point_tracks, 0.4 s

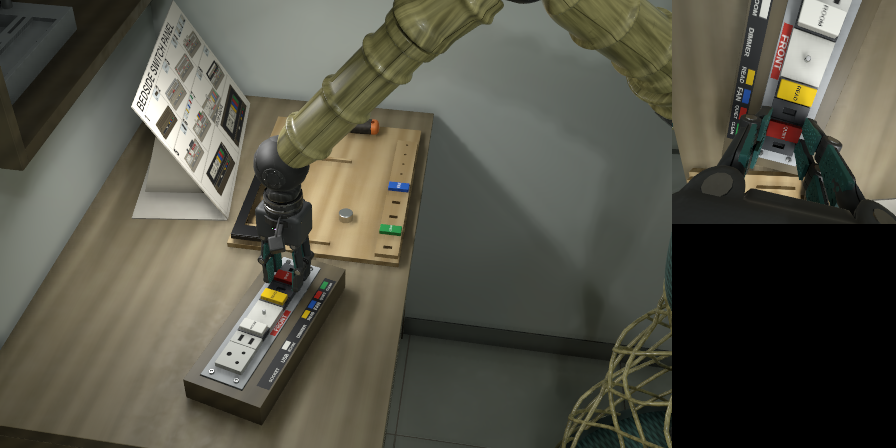R -85 81 1448, 0 76 65, -92 -26 30, 41. Base. Camera 1868, 0 -76 -65
0: (283.2, 216.9, 1.369)
1: (301.8, 274.9, 1.438)
2: (269.9, 265.0, 1.457)
base: (0.000, 0.000, 0.000)

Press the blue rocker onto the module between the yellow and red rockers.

0: (283.1, 215.1, 1.367)
1: (305.0, 274.3, 1.435)
2: (266.7, 262.5, 1.457)
